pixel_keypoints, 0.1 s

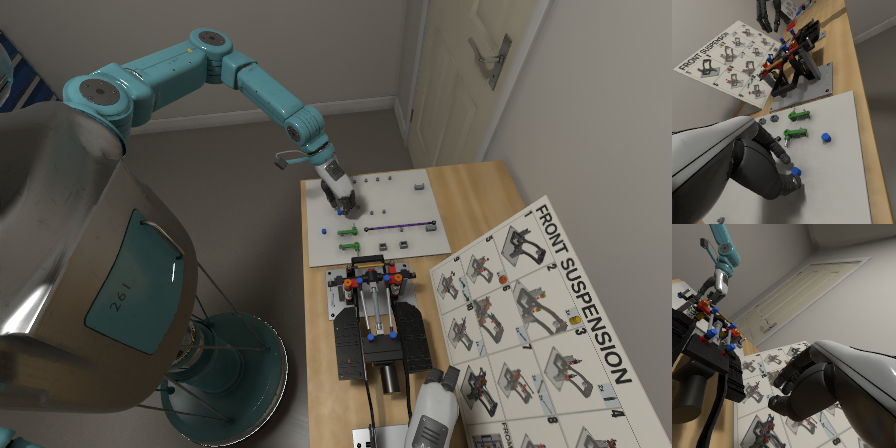R 160 255 526, 41 8 91, 28 -96 -4, 12, tips 15 33 124, 21 60 125, 4 60 125. L 8 -42 865, 5 55 83, -73 -54 41, 10, tips 15 -29 125, 15 -64 125, 6 -44 74. Base. Camera 732, -6 -55 -83

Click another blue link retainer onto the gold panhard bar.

R588796500599757500605731500t500500499i500500500m500500500 L500432513497472513508483509t500501500i500499500m500500500
